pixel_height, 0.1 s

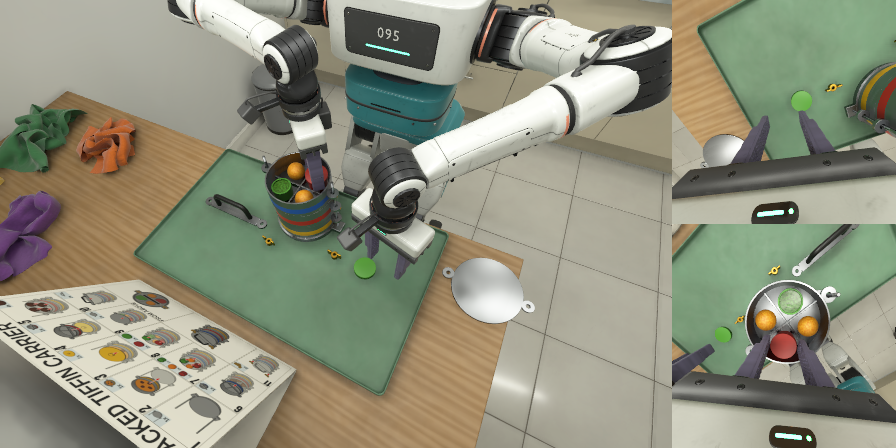R -84 530 444, 0 100 0, -28 0 96, 52. L 54 597 270, 0 100 0, -73 0 68, 55. Base. Camera 679, -6 85 52, 100 7 0

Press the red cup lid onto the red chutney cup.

R314173149500500500511 L385261082 B500500500
